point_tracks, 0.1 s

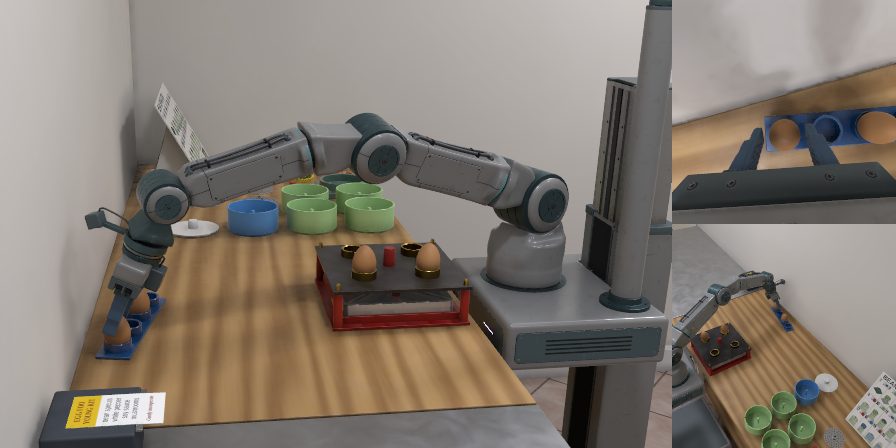R -352 154 1350, -39 87 29, 4 -30 95, 52. Base. Camera 609, 2 -95 -30
0: (139.9, 254.3, 1.315)
1: (108.8, 328.1, 1.315)
2: (121.8, 310.0, 1.384)
base: (0.000, 0.000, 0.000)

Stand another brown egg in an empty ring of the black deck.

0: (140.4, 263.3, 1.320)
1: (109.3, 336.9, 1.319)
2: (122.2, 318.4, 1.388)
